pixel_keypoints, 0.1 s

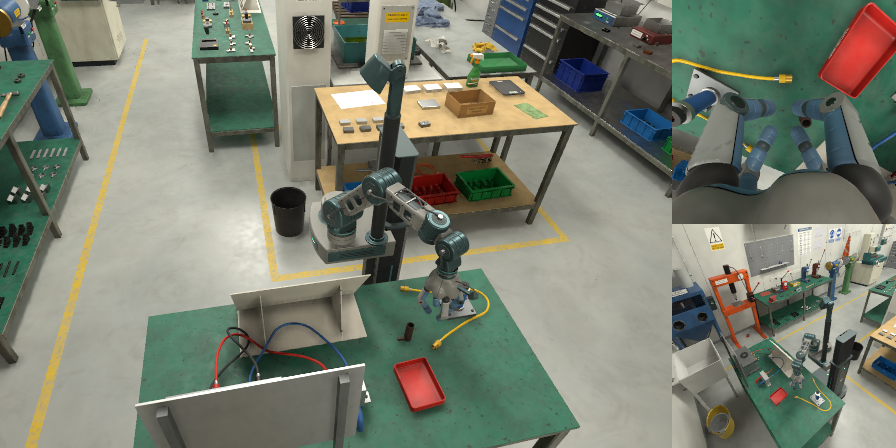R 320 267 1399, -1 78 62, -100 -1 -1, 36, tips 0 -27 157, 28 0 157, 0 27 157, -27 0 158. Base. Camera 1271, 4 -75 -66

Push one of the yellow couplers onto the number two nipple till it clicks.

R606585500607625500592625500t500500500i500500500m500501500r500500500 B469500500
